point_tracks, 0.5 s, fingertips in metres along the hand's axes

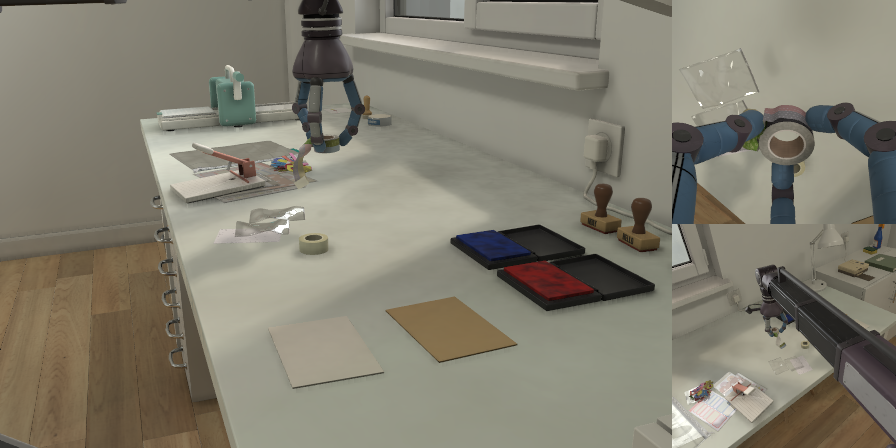R -16 -132 1079, 3 95 32, 73 20 -66, 37, tips 0 -24 146, 25 12 147, -25 13 147. Camera 345, -3 -95 -32
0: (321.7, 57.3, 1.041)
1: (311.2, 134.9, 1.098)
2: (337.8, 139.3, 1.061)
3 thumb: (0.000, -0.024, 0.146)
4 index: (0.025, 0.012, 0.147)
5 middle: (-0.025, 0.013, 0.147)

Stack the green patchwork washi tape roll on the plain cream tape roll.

0: (308.6, 65.4, 0.935)
1: (298.1, 152.8, 0.981)
2: (325.8, 154.8, 0.964)
3 thumb: (0.000, -0.015, 0.143)
4 index: (0.011, 0.006, 0.142)
5 middle: (-0.010, 0.006, 0.141)
